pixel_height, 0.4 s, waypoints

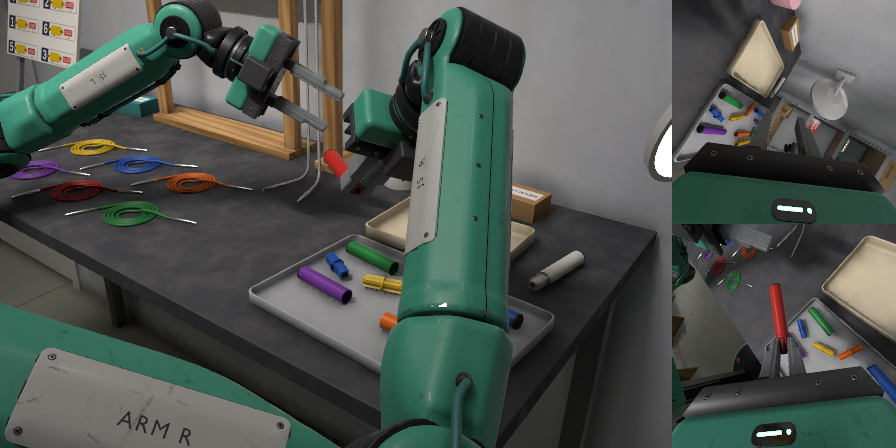R 23 285 672, -45 76 47, 89 36 28, 12. L -14 246 827, 86 46 -22, 48 -87 7, 34. Camera 435, 0 45 89, 100 1 0

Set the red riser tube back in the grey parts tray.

R331268075514468470488 L326108188
